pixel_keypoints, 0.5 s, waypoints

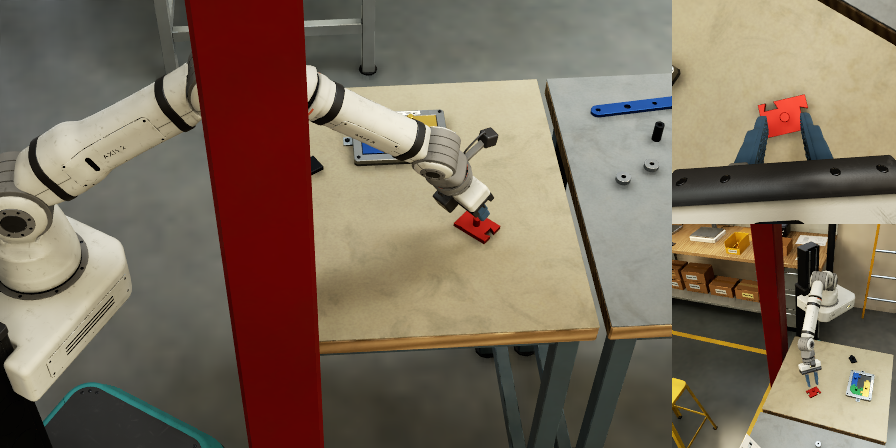R 243 -31 1970, 37 37 85, 64 56 -52, 34. Base. Camera 1517, -2 -67 -75

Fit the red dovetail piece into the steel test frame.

R621451517628477516650502517
